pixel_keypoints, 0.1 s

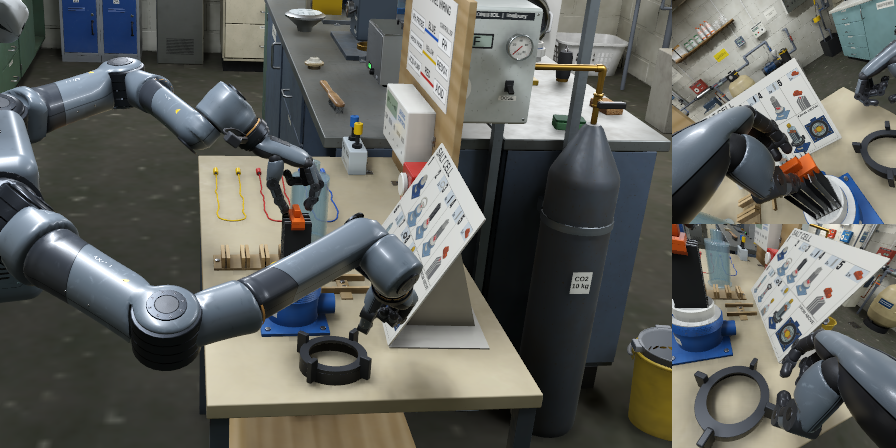R 59 170 1595, -37 76 54, 55 -30 78, 7, tips 17 30 107, 25 62 109, 6 44 75, -13 40 67. L -73 -38 1731, 11 94 32, -98 15 -12, 27, tips 17 -25 124, 25 -69 124, 6 -69 125, -13 -40 66. Camera 1744, 6 -92 -39

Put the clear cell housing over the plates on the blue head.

R562571500531651501537645499t500499500i500500500m500500500r500500499 L452362497446460496474454497t500505500i501495500m500495500r500500500
